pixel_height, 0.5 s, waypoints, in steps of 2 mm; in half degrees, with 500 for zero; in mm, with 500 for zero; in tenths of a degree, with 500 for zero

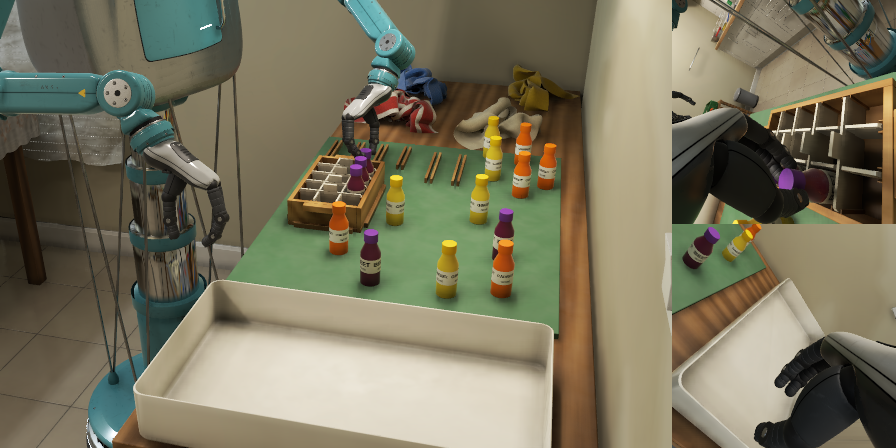R -212 559 1060, -7 97 -25, 96 0 -29, 42, tips 15 18 124, 21 75 126, 4 75 126. L 62 642 1590, 15 96 -22, 81 1 59, 21, tips 16 -28 124, 21 -64 125, 4 -63 126. Base. Camera 1560, 0 46 89, 100 0 0

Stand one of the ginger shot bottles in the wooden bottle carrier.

R191232501500500500501t500500500i500500500m500500500 L365142469500500500520t500508500i500490500m500488500 B500500500
